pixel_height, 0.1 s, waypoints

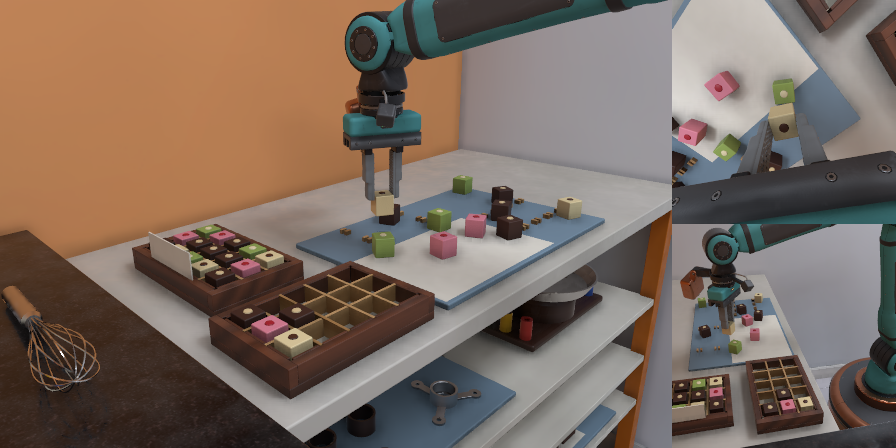R 65 260 877, 0 100 0, -97 1 -23, 29. Camera 371, -1 34 94, 100 3 0

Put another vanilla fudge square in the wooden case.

R358202111499484501498
